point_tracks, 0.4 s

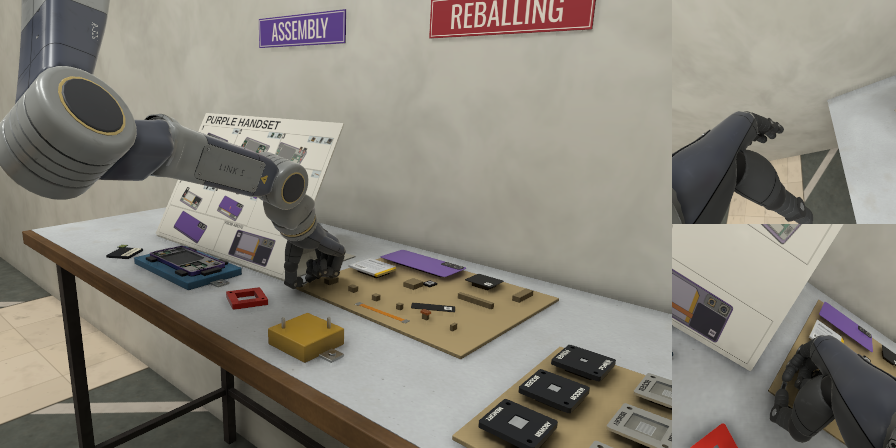R -52 105 904, -15 92 36, 63 -19 76, 4, tips 18 33 106, 18 59 108, 6 44 71, -10 40 63, -21 39 57. L -607 -434 1195, -1 97 25, -40 22 -89, 96, tips 15 12 123, 21 -106 124, 4 -106 125, -13 -107 122, -28 -104 102. Base. Camera 335, 1 -97 -25
0: (313.2, 219.1, 0.861)
1: (299.1, 287.2, 0.895)
2: (308.6, 283.2, 0.913)
3: (0.018, 0.033, 0.106)
4: (0.018, 0.059, 0.108)
5: (0.006, 0.044, 0.071)
6: (-0.010, 0.040, 0.063)
7: (-0.021, 0.039, 0.057)
10: (55.3, -31.1, 1.165)
11: (38.4, 24.9, 1.143)
12: (83.0, 30.1, 1.246)
13: (0.015, 0.012, 0.123)
14: (0.021, -0.106, 0.124)
15: (0.004, -0.106, 0.125)
16: (-0.013, -0.107, 0.122)
17: (-0.028, -0.104, 0.102)
base: (0.000, 0.000, 0.000)

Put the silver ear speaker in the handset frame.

0: (312.9, 213.3, 0.858)
1: (299.5, 281.6, 0.893)
2: (307.5, 278.3, 0.908)
3: (0.018, 0.037, 0.105)
4: (0.019, 0.053, 0.105)
5: (0.006, 0.044, 0.066)
6: (-0.010, 0.040, 0.058)
7: (-0.021, 0.040, 0.053)
10: (55.2, -31.1, 1.165)
11: (38.4, 24.9, 1.143)
12: (83.0, 30.0, 1.246)
